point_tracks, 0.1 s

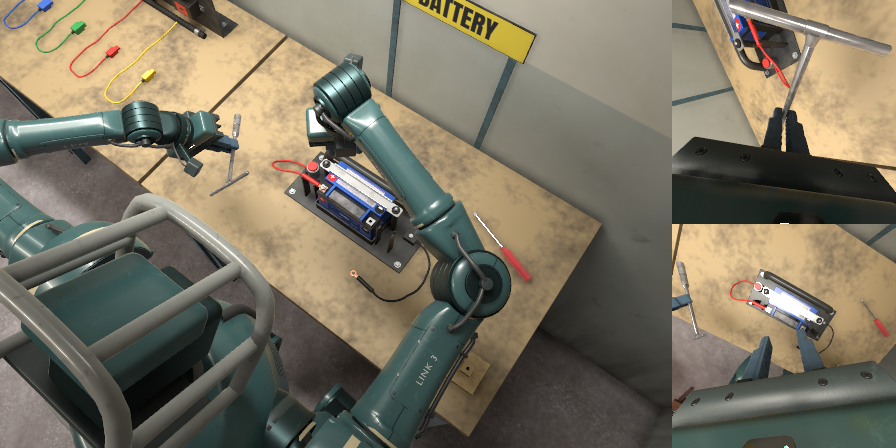R 16 -132 874, 4 19 98, 100 -6 -3, 36. L -219 -162 1060, 56 6 83, -79 36 50, 7. Base. Camera 1861, -4 -39 -92
0: (342.7, 118.2, 0.757)
1: (328.0, 147.0, 0.875)
2: (360.5, 144.8, 0.873)
10: (182.3, 132.8, 0.960)
11: (224.5, 147.7, 1.066)
12: (233.4, 142.0, 1.053)
base: (0.000, 0.000, 0.000)

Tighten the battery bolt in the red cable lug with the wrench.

0: (323.8, 99.9, 0.748)
1: (312.1, 138.4, 0.864)
2: (345.0, 136.1, 0.862)
10: (188.1, 133.9, 0.943)
11: (235.8, 149.0, 1.041)
12: (241.4, 142.5, 1.032)
